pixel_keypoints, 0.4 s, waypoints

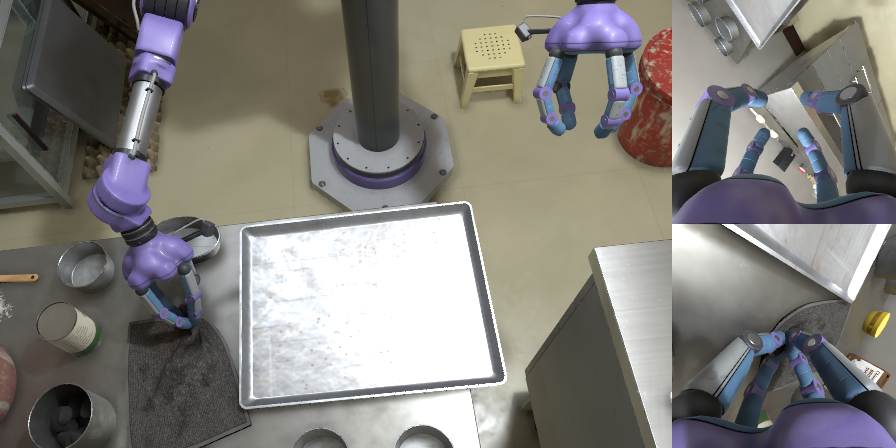R -282 175 1151, 34 83 44, -42 55 -72, 1, tips 0 -8 179, 9 2 181, -1 13 180, -15 6 179. L 400 -162 962, 3 96 29, -17 -28 94, 70, tips 0 44 179, 44 0 179, 0 -45 179, -45 0 179. Camera 1094, -10 -47 -88

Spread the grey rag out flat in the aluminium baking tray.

R319536456352612457348620460t500524483i463498471m501463473r534494476 L753232500732343498762354502t500500500i500500500m500500500r500500500
